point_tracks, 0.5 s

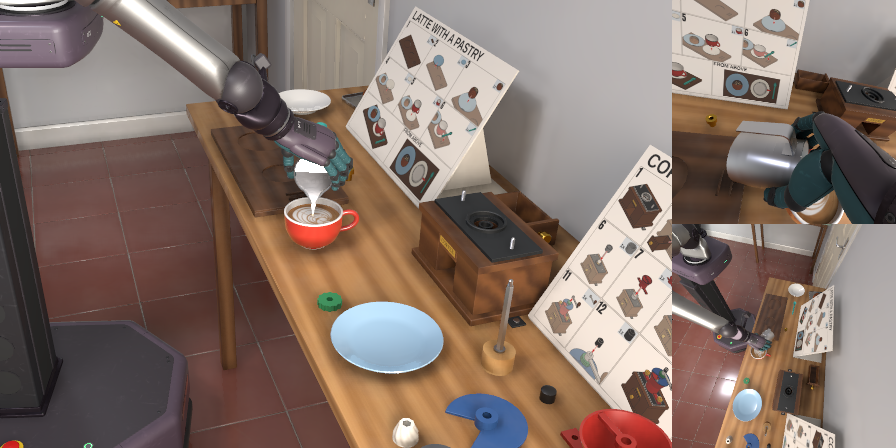R -37 -90 1353, -1 61 79, 100 0 1, 64, tips 14 8 124, 21 88 125, 4 86 125, -13 82 121, -28 82 109. Base. Camera 1488, 3 -86 -50
0: (312.9, 121.0, 1.258)
1: (289.0, 170.5, 1.352)
2: (337.9, 170.8, 1.354)
3: (0.014, 0.008, 0.124)
4: (0.021, 0.088, 0.125)
5: (0.004, 0.086, 0.125)
6: (-0.013, 0.082, 0.121)
7: (-0.028, 0.082, 0.109)
base: (0.000, 0.000, 0.000)

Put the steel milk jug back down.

0: (313.9, 107.0, 1.312)
1: (293.4, 170.8, 1.373)
2: (333.2, 171.3, 1.375)
3: (0.017, 0.048, 0.116)
4: (0.020, 0.063, 0.123)
5: (0.005, 0.074, 0.123)
6: (-0.012, 0.077, 0.121)
